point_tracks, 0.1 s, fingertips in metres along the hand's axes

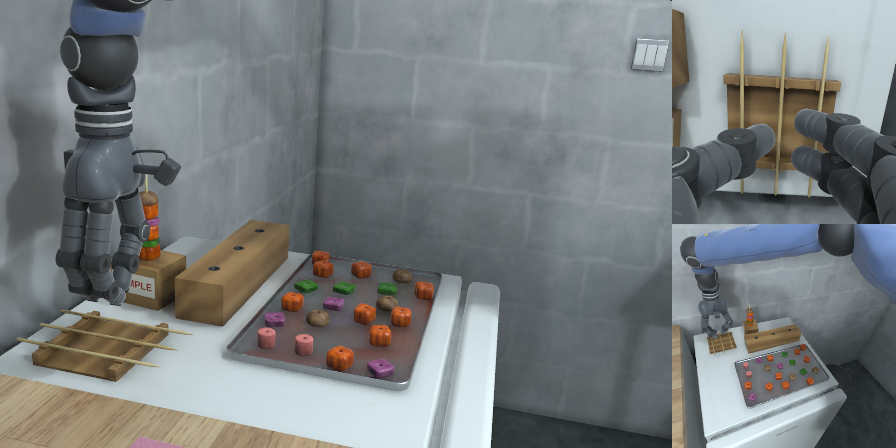R -265 68 792, -6 95 31, -25 29 -93, 13, tips 0 -18 177, 15 17 178, -15 17 178. Base. Camera 419, 6 -95 -31
0: (106.3, 182.3, 0.755)
1: (118.9, 275.5, 0.807)
2: (103.5, 285.6, 0.777)
3 thumb: (0.000, -0.018, 0.177)
4 index: (0.015, 0.017, 0.178)
5 middle: (-0.015, 0.017, 0.178)
base: (0.000, 0.000, 0.000)

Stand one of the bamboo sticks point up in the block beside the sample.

0: (104.9, 191.4, 0.756)
1: (117.1, 283.7, 0.808)
2: (101.5, 294.2, 0.778)
